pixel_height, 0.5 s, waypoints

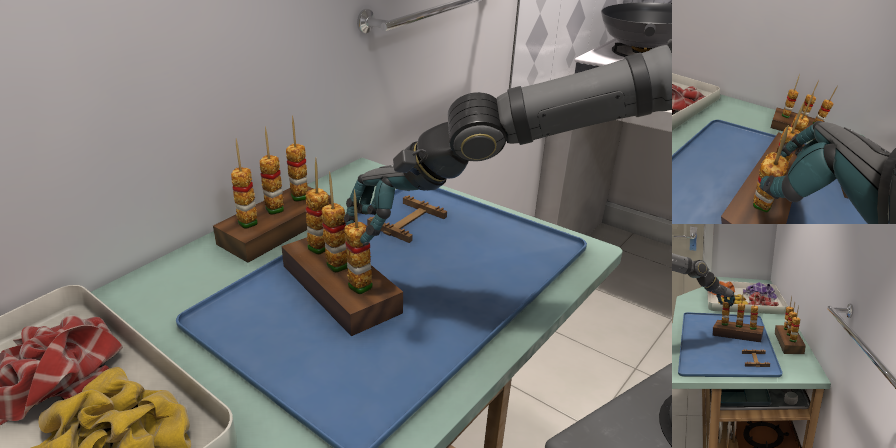R 12 437 716, -41 88 -24, -52 0 86, 17, tips 16 18 105, 15 57 106, 6 38 53. Base. Camera 578, -2 51 86, 100 5 0

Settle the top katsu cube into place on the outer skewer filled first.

R368204174500500499514t497492500i498512500m500499506 B500501500
